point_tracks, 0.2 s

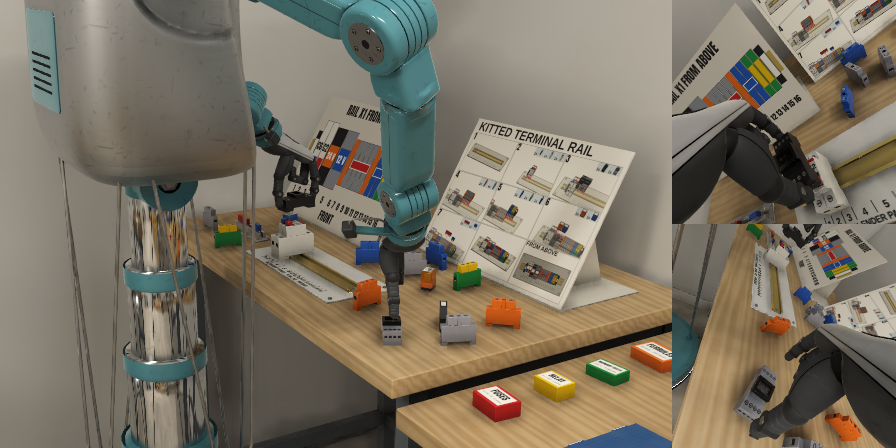R 90 118 1471, 0 96 27, 2 -27 96, 61, tips 15 -5 124, 15 98 125, 6 44 74. L -78 -53 1853, 0 96 28, -77 18 -61, 45, tips 15 -4 125, 15 -85 125, 6 -45 63. Base. Camera 1402, 0 -96 -27
0: (392.6, 224.5, 1.438)
1: (392.5, 306.1, 1.432)
2: (390.4, 288.3, 1.510)
3: (0.015, -0.005, 0.124)
4: (0.015, 0.098, 0.125)
5: (0.006, 0.044, 0.074)
10: (295.3, 137.3, 1.819)
11: (282.7, 199.0, 1.833)
12: (308.8, 193.8, 1.873)
13: (0.015, -0.004, 0.125)
14: (0.015, -0.085, 0.125)
15: (0.006, -0.045, 0.063)
base: (0.000, 0.000, 0.000)

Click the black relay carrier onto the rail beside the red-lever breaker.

0: (392.6, 224.5, 1.438)
1: (392.6, 306.1, 1.432)
2: (390.5, 288.3, 1.510)
3: (0.014, -0.005, 0.124)
10: (298.4, 143.6, 1.799)
11: (287.8, 204.9, 1.819)
12: (310.0, 201.6, 1.845)
13: (0.016, -0.031, 0.123)
14: (0.017, -0.059, 0.122)
